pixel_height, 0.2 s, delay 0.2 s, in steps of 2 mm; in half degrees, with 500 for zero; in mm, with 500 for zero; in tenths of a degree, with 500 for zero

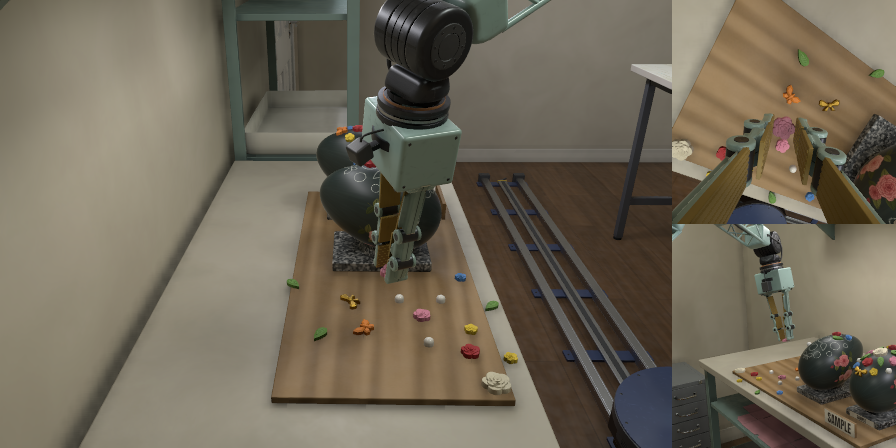R 79 428 778, -6 98 20, -35 -20 91, 27. Base. Camera 1446, 0 43 90, 100 1 0

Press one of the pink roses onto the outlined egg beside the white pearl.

R397210531527522512495 B500500500
